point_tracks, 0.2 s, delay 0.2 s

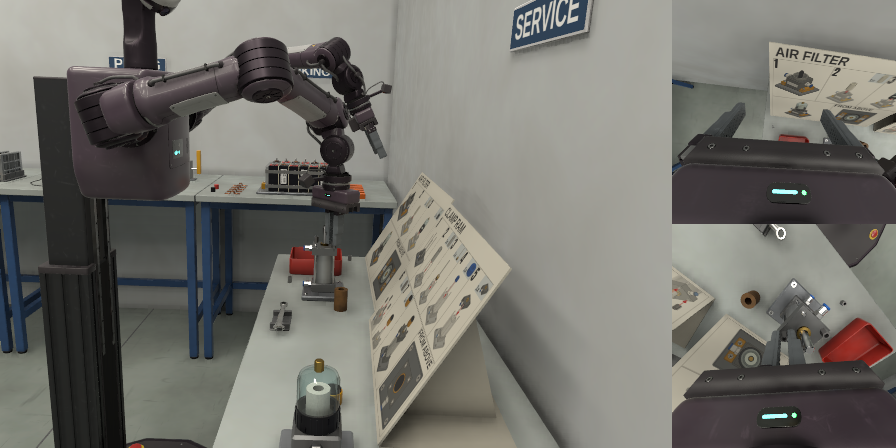R -5 36 1238, -4 97 23, -72 -19 67, 10. L 119 -200 1464, 42 88 22, 4 23 -97, 110. Base. Camera 462, 4 -97 -23
0: (334.9, 187.4, 1.211)
1: (337.4, 239.8, 1.228)
2: (328.2, 237.1, 1.248)
10: (360.3, 109.7, 1.437)
11: (381.2, 152.6, 1.401)
12: (375.4, 148.1, 1.527)
base: (0.000, 0.000, 0.000)

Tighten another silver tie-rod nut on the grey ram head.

0: (335.6, 187.3, 1.210)
1: (340.5, 240.4, 1.223)
2: (326.5, 236.3, 1.253)
10: (360.4, 109.8, 1.437)
11: (381.3, 152.7, 1.401)
12: (375.5, 148.1, 1.527)
